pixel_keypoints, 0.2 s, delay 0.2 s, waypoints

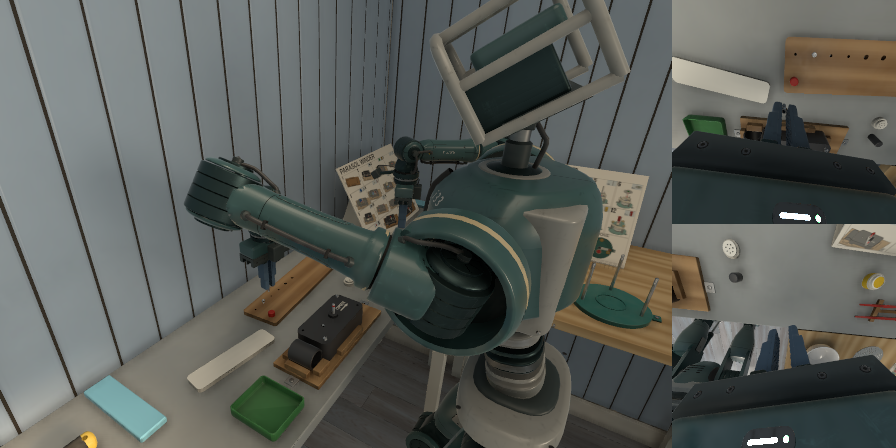R 188 -6 1105, -1 91 42, 22 -41 88, 15. L -160 137 912, -2 90 43, 62 -33 71, 8. Base. Camera 1494, 1 -90 -43

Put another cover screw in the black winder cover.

R568436499564499499565492499 L450537440452603442453611443 B500500500
